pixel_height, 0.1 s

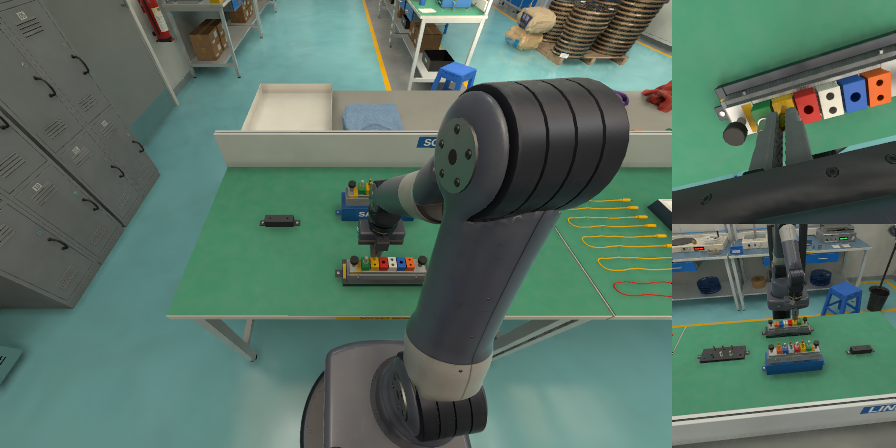R 111 605 380, 0 100 1, 100 0 0, 6. Base. Head 0 52. Camera 714, 0 78 62, 100 0 0

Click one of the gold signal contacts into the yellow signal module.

R374254096500500500494 B500500500
